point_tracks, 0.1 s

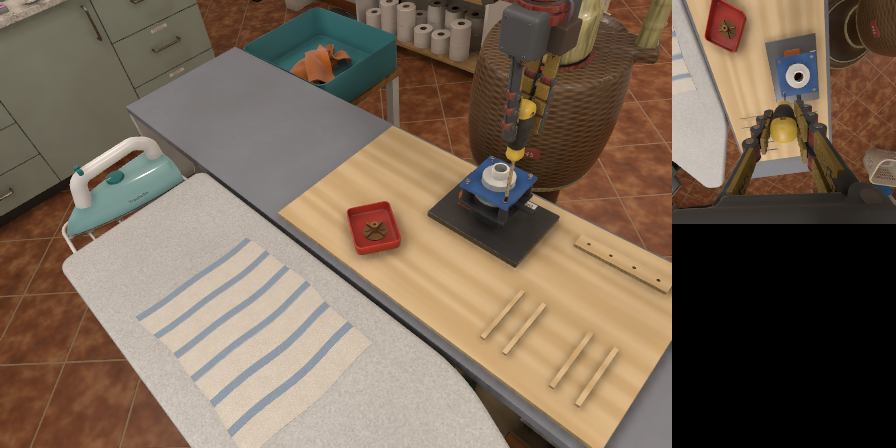R 271 -151 703, 12 66 74, 79 -52 33, 31. Camera 747, -12 -65 -75
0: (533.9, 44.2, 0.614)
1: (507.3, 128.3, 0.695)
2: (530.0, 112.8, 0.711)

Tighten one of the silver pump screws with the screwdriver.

0: (534.2, 45.0, 0.615)
1: (504.8, 122.9, 0.706)
2: (533.0, 118.4, 0.704)
